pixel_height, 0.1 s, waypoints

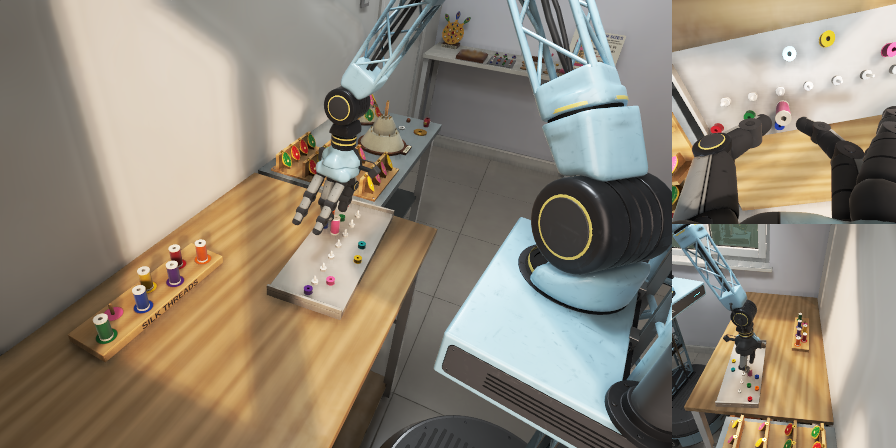R 41 619 933, -2 100 -3, -57 -4 -82, 33, tips 0 -29 175, 30 124 157, 0 27 178, -30 125 157. Camera 713, 4 58 81, 100 -6 0

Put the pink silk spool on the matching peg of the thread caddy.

R335212083500500500500t500501500i500501499m500500500r500500500
